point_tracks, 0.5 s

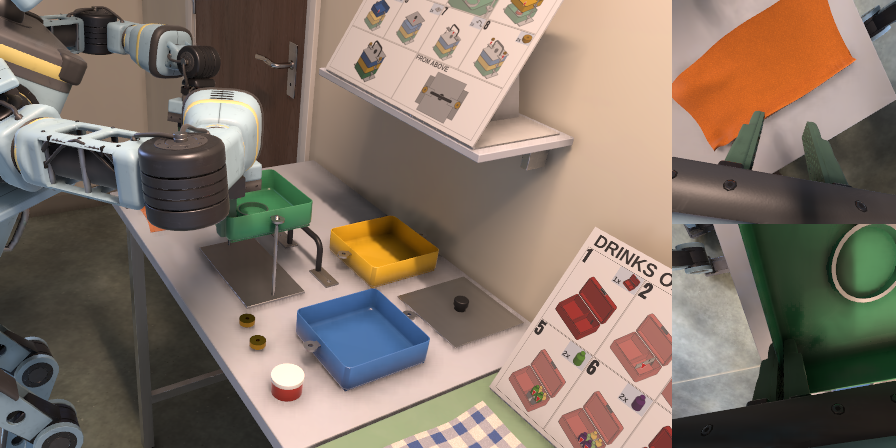R -191 7 1138, -9 87 48, 85 -19 50, 3. L -323 -155 1493, -13 94 33, -97 -20 17, 40. Base. Camera 711, 9 -87 -48
0: (224.7, 163.1, 1.081)
1: (218.0, 228.3, 1.133)
2: (230.3, 225.7, 1.144)
10: (195.3, 101.6, 1.453)
11: (179.6, 152.0, 1.498)
12: (204.4, 156.8, 1.487)
base: (0.000, 0.000, 0.000)

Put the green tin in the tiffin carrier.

0: (224.9, 170.2, 1.085)
1: (218.7, 233.9, 1.139)
2: (229.4, 231.6, 1.149)
10: (195.2, 101.5, 1.453)
11: (179.5, 152.0, 1.498)
12: (204.3, 156.8, 1.487)
